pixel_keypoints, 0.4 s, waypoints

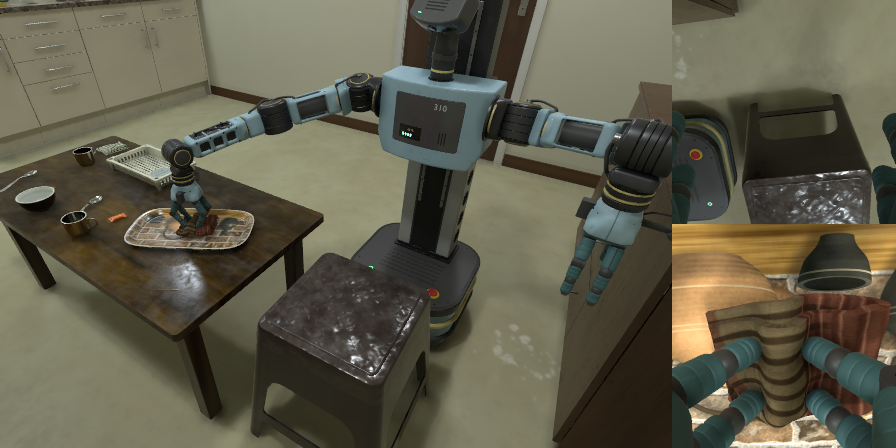R -434 -11 1171, -2 82 57, 100 5 -5, 23, tips 19 -21 130, 19 18 130, -19 22 130, -19 -20 130. L 422 78 644, -1 82 57, -61 44 -65, 112, tips 19 66 131, 19 -66 131, -19 -66 131, -19 66 131. Camera 705, 1 -82 -57

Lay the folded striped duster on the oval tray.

R349442500346493501369494500t500483502i500519502m500516502r500482502 L779479499
